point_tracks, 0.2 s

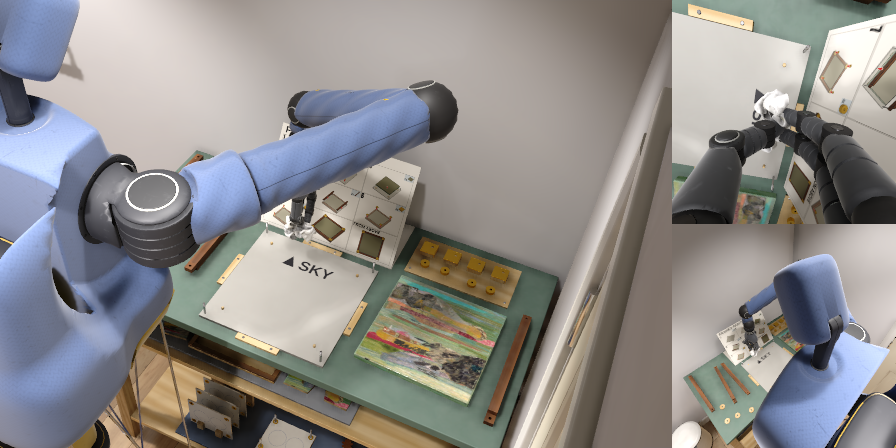R -95 -17 2069, -5 71 70, 28 -66 70, 0, tips 0 -10 177, 15 4 179, -15 5 179. Base. Camera 1571, 5 -72 -70
0: (301.1, 183.9, 1.986)
1: (299.1, 219.3, 2.062)
2: (301.4, 214.5, 2.076)
3: (0.000, -0.010, 0.177)
4: (0.015, 0.004, 0.179)
5: (-0.015, 0.005, 0.179)
base: (0.000, 0.000, 0.000)

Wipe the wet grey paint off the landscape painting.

0: (319.7, 195.8, 1.957)
1: (316.9, 231.5, 2.033)
2: (319.3, 226.6, 2.047)
3: (0.000, 0.011, 0.167)
4: (0.015, -0.012, 0.170)
5: (-0.015, -0.012, 0.170)
